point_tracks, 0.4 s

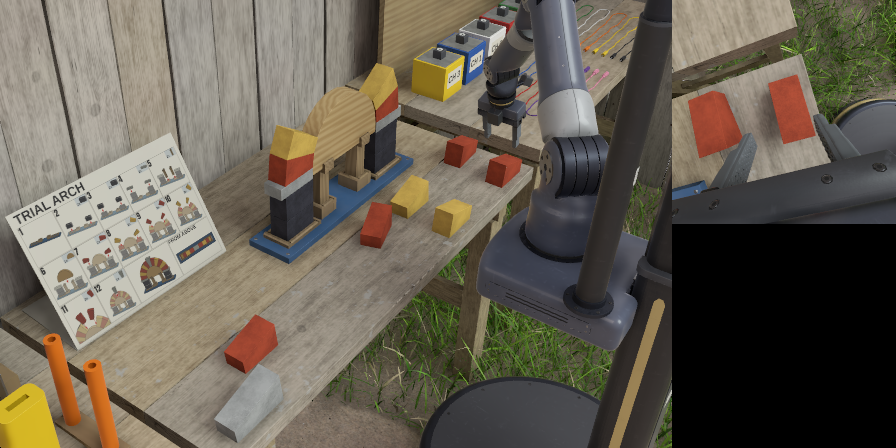R 425 -222 2129, 15 67 73, 79 36 -49, 69. Base. Camera 1197, 1 -81 -59
0: (500.7, 100.1, 2.042)
1: (485.4, 131.0, 2.151)
2: (516.3, 141.8, 2.108)
base: (0.000, 0.000, 0.000)

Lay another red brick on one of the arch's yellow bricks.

0: (504.8, 110.6, 2.055)
1: (489.5, 140.7, 2.164)
2: (520.3, 151.6, 2.121)
